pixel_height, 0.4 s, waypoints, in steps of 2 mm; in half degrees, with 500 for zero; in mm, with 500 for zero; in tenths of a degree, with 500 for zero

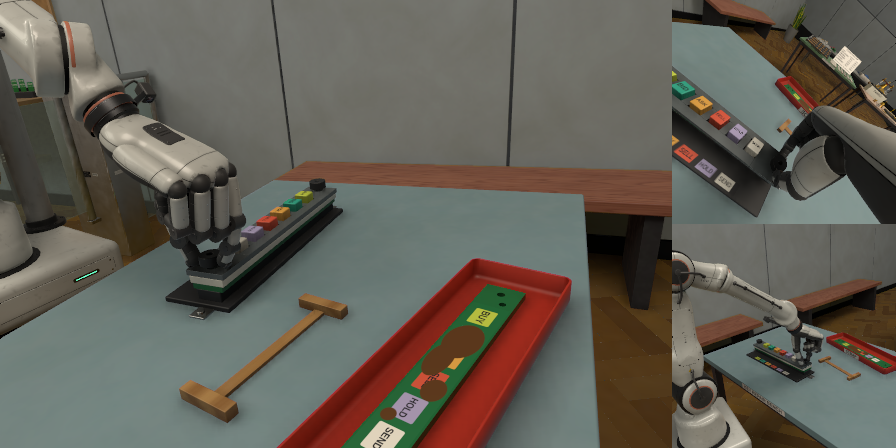R -194 260 584, 0 100 0, 95 0 -32, 11, tips 18 43 176, 22 88 178, 9 63 89, -14 60 80, -31 60 73. Base. Camera 1182, -3 37 93, 100 9 0

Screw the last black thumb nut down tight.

R208252461500500500504t500497500i500503501m500499500r500499500l501499500 B500500500
